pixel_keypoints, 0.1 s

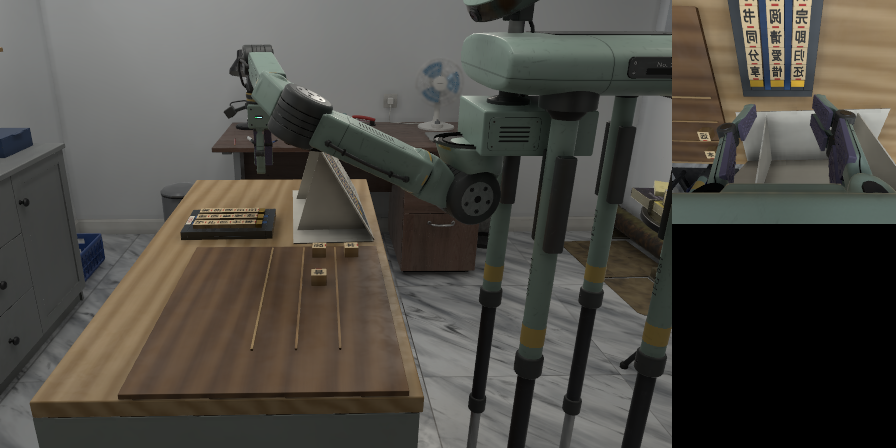R -181 -150 1386, 0 94 35, -4 -35 94, 70. Base. Camera 508, 0 -94 -35

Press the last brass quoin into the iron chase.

done
